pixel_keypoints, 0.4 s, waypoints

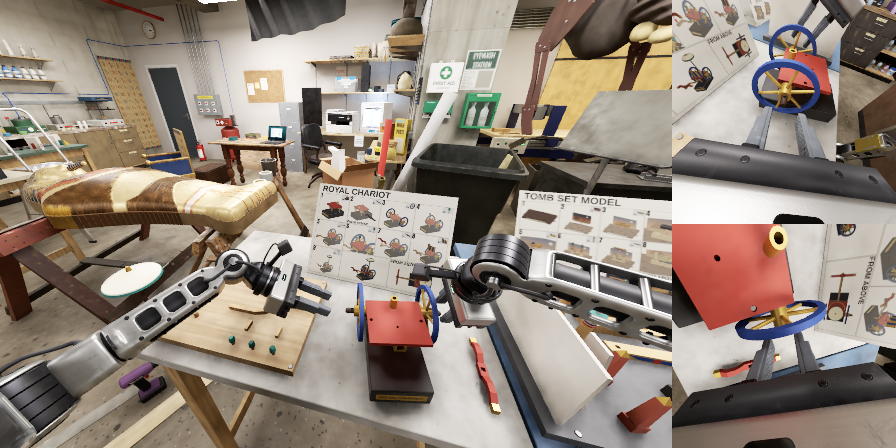R 230 180 475, 1 62 79, 3 -79 61, 29. L -24 174 496, 88 42 21, -2 48 -88, 34. Base. Camera 489, 0 -87 -49

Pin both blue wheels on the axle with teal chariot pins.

R636572377610633396605596404 L391592436440641484444616474 B500500500
